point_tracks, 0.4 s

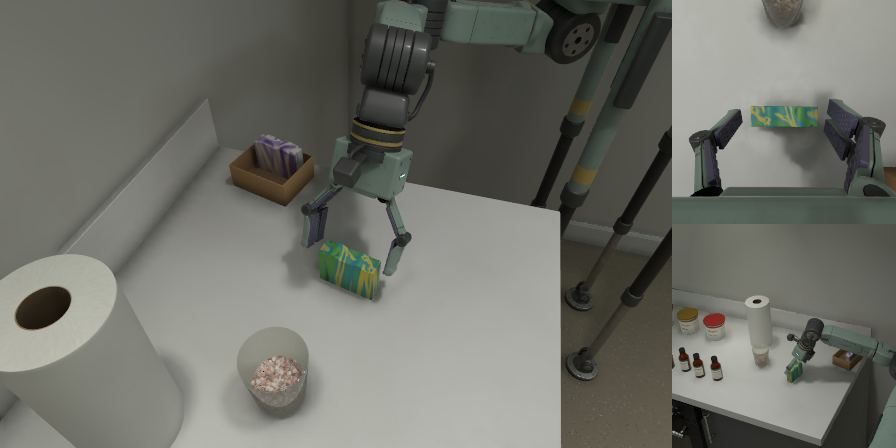R 19 37 634, -19 90 39, -88 -33 34, 102. Camera 548, -2 -69 -72
0: (369.2, 164.9, 0.587)
1: (392.0, 268.1, 0.613)
2: (309.7, 235.4, 0.655)

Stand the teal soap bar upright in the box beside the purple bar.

0: (369.6, 165.0, 0.587)
1: (381.8, 264.3, 0.618)
2: (318.8, 238.7, 0.650)
